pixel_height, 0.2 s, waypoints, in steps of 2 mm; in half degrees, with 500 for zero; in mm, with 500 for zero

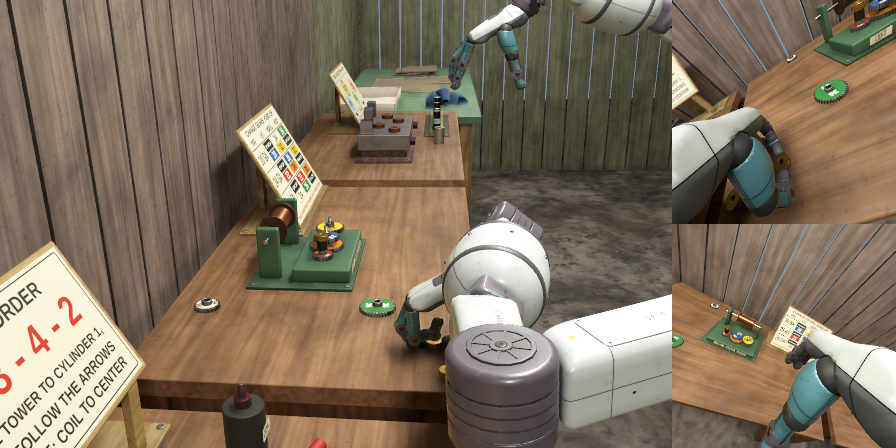R 330 251 1593, 0 100 0, -95 0 32, 119, tips 21 -14 152, 30 130 154, 6 130 155. L 146 634 1087, 0 100 1, 100 0 -2, 11, tips 24 -35 133, 27 -79 135, 9 -54 87. Camera 1483, -1 34 94, 100 4 0

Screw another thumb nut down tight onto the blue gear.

R486081616 L432348425500500500489t501492497i501509497m500500496
